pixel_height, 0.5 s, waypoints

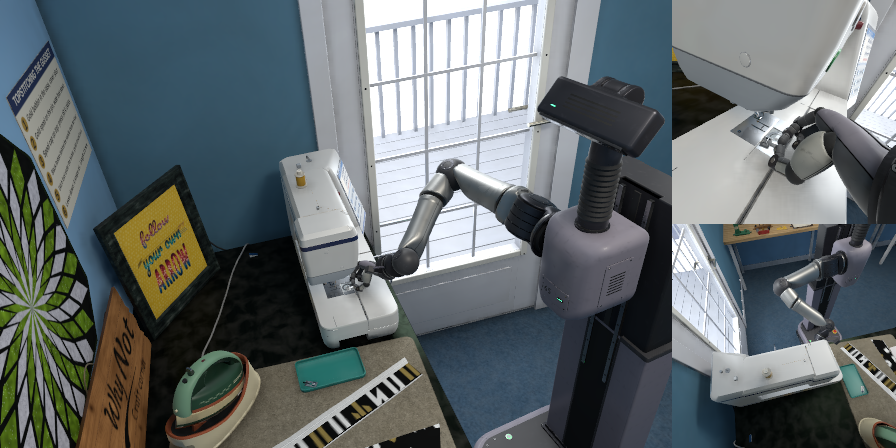R -57 1022 1171, -59 80 -14, -32 -7 95, 0, tips 15 31 90, 16 45 92, 5 37 56, -8 35 50. Base. Camera 1127, -6 57 82, 99 10 0

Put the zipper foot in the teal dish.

R346312116500501498500t500502499i501497499m500500500r500500499 B500500500
